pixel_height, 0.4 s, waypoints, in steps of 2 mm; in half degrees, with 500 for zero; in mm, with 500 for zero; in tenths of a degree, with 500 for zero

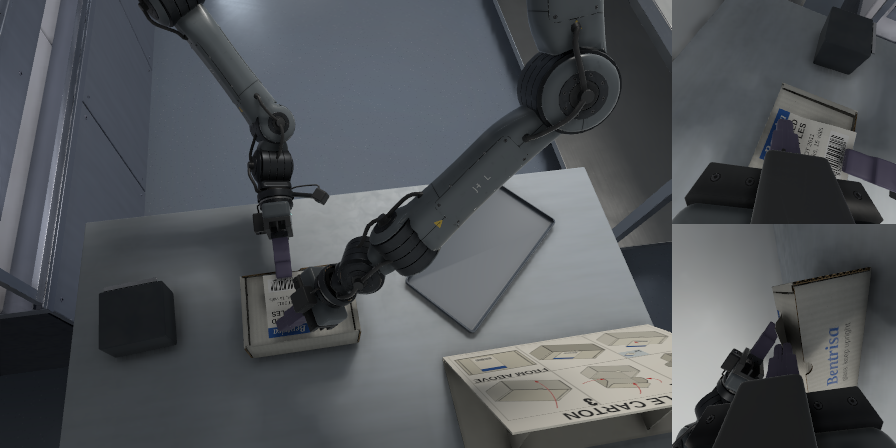R -93 831 321, 13 24 -96, -4 97 24, 0. L -83 833 225, -62 75 -23, -34 0 94, 0. Base. Camera 1792, 0 89 45, 100 0 0

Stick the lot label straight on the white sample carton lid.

R283271481501500500516 L286322477500501499500 B500500500
